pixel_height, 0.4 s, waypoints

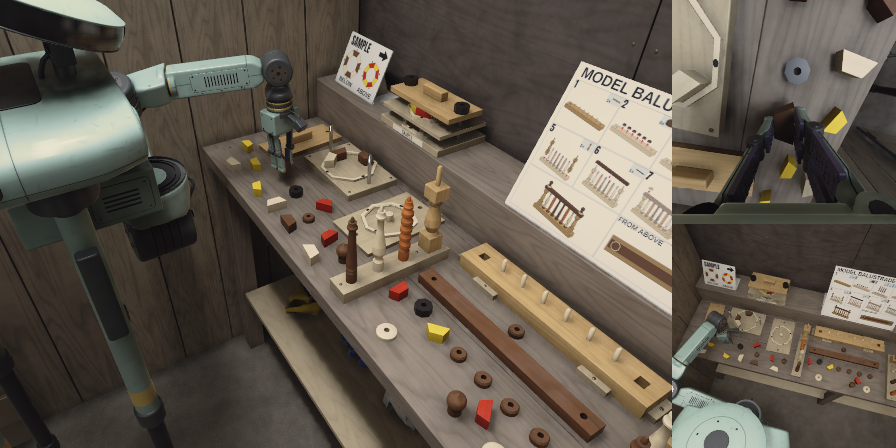R -136 697 1172, 0 100 -1, -69 0 -72, 23. Base. Camera 763, 0 61 79, 100 0 0

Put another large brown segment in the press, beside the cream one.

R318151084501522500477 B500500500
